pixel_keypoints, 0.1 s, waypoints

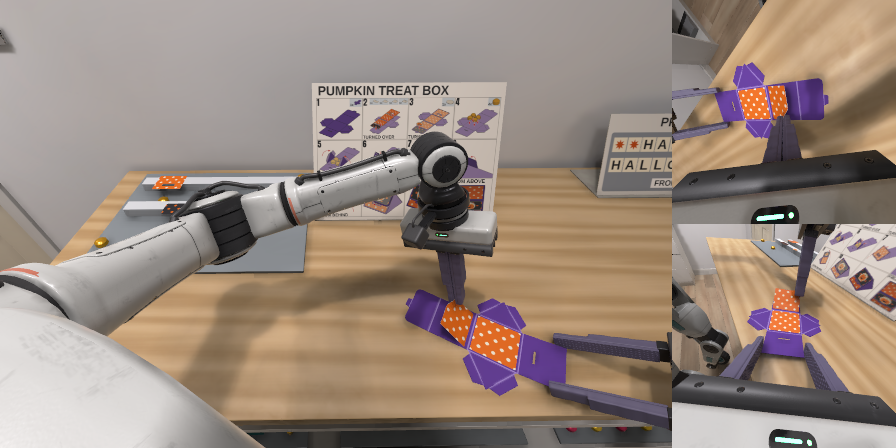R 345 214 475, -73 9 68, 51 -58 63, 75. L 210 123 542, 30 80 52, -81 -7 58, 0. Base. Head 31 43. Camera 499, 0 -73 -68

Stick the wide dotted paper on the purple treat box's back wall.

R838739502721749504725671498 L630535480613605507625611512 B500500500 E496499
